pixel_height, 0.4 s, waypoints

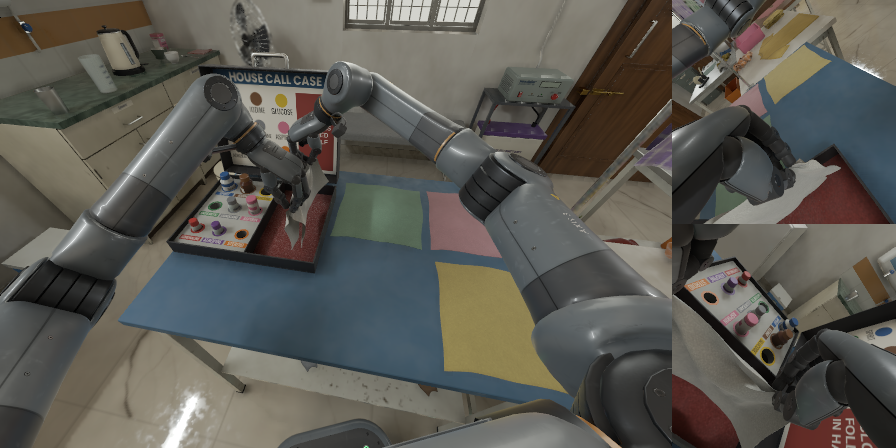R -75 355 580, 4 98 19, -99 1 16, 0, tips 18 42 121, 24 57 124, 6 54 122, -14 43 56. L -103 356 406, 0 100 -1, -99 0 16, 0, tips 16 -41 122, 24 -58 124, 6 -55 123, -14 -43 56. Base. Head -11 46. Camera 521, 0 72 70, 100 0 0

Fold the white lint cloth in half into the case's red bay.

R327150201495500501500t501507498i500495498m500498499r500500501 L312193200500500500501t502490496i499507497m500504498r500500500 B500500500
